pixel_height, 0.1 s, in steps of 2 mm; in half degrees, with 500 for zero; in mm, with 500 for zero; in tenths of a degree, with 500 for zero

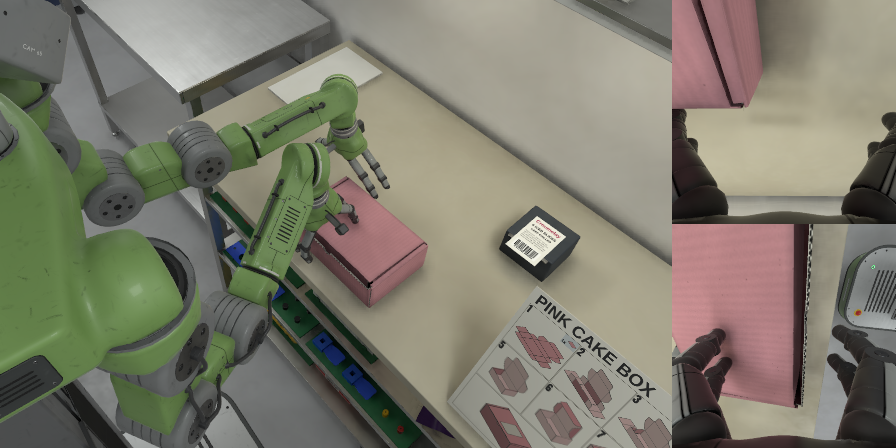R -1 997 739, 14 98 13, -74 19 -64, 115, tips 18 -70 144, 18 61 147, -18 60 147, -18 -71 145. L 62 1023 958, 16 98 13, -64 0 77, 126, tips 18 101 127, 18 -102 129, -18 -101 129, -18 101 129. Base. Camera 1958, 2 79 61, 100 -2 0

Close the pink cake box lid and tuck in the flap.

R324235478498500501499t500502500i500500500m500501500r500503501 L351167468t500500500i500499499m500500500r500501500 B500500500
